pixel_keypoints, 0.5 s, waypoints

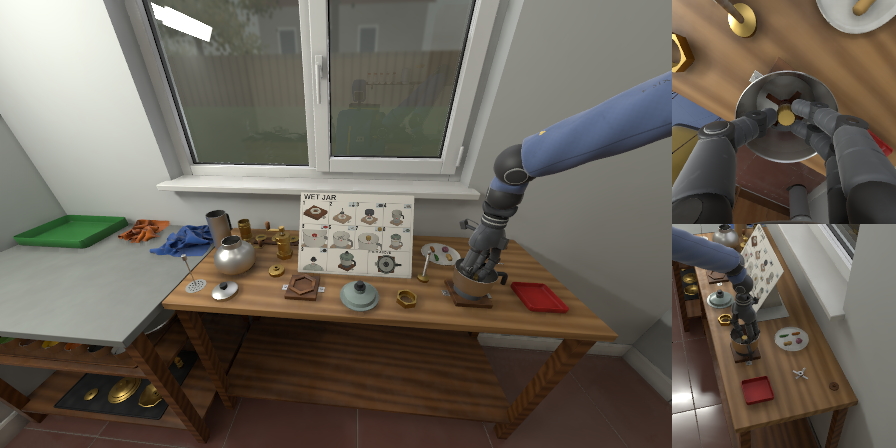R 434 155 704, 1 87 49, 89 -23 40, 17, tips 0 -20 177, 15 19 178, -15 20 178. Base. Camera 577, 0 -87 -49

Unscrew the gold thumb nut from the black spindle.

R648521498629569510644569486t500495499i500504499m500504499 B500500500
